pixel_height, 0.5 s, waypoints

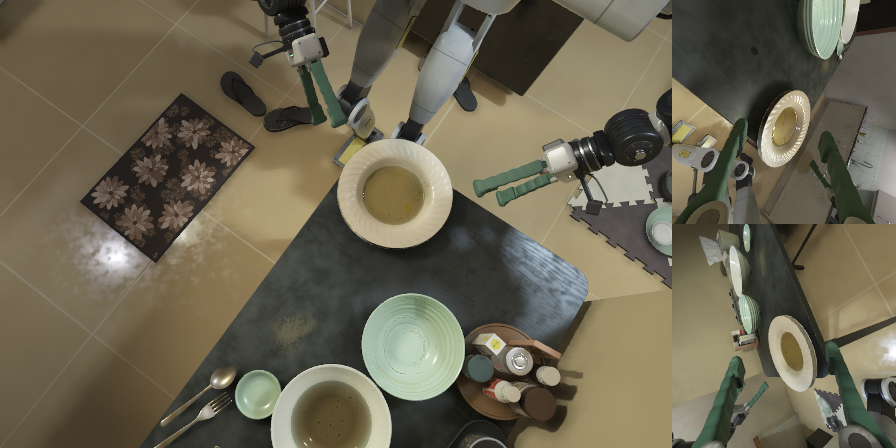R -4 859 435, 35 53 -77, -30 84 45, 124. L 326 867 281, -75 64 -19, -63 -77 -8, 110. Camera 1000, 1 97 24, 100 -1 0

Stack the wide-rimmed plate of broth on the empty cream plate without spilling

R327118141498500501500 L494192137499499502514
